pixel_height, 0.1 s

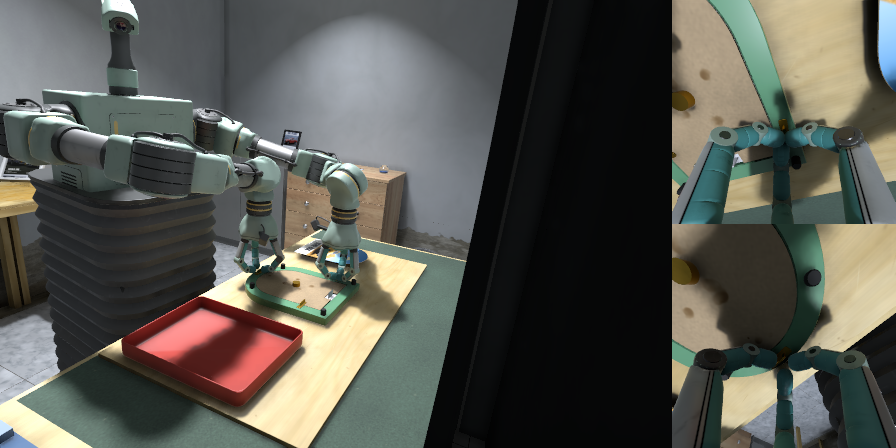R -161 413 892, 0 100 0, -98 0 21, 13, tips 0 -17 132, 11 8 132, -11 8 132. L 39 411 876, 0 100 0, 22 0 98, 1, tips 0 10 133, 8 -4 132, -3 -6 132. Base. Camera 443, 2 30 96, 100 -8 0

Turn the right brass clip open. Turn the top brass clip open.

R258266043500501500503t500501501i502501500m498501500 L338279030500500500501t500486488i482509484m512514487 B500500500
